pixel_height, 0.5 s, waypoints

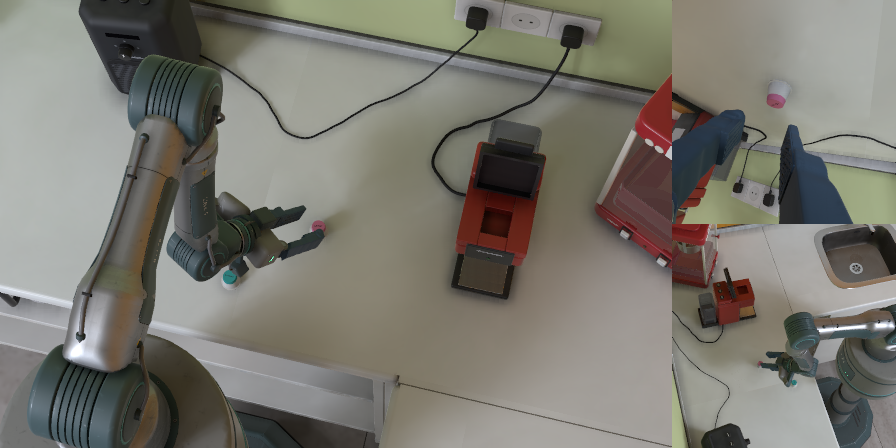R -138 1852 700, 61 64 47, -62 0 79, 43. Camera 1931, -4 94 35, 100 4 0

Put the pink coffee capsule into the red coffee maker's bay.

R314218032500500499500
